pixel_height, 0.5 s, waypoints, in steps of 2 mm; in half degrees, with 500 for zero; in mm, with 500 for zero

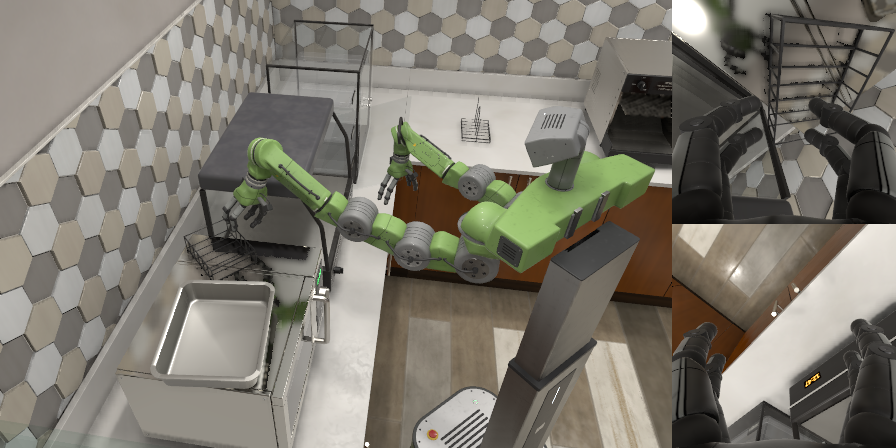R 236 1219 1617, 0 100 0, -81 0 -59, 126, tips 18 -74 147, 18 74 147, -18 74 147, -18 -74 147. L -280 1009 1192, -36 93 -3, -72 -30 -63, 46, tips 18 31 147, 18 -31 147, -18 -31 147, -18 31 147. Camera 2323, 0 65 76, 100 0 0

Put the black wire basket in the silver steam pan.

R397191552500500500500 L241227645501501500487t500492500i500506500m500506500r500494500
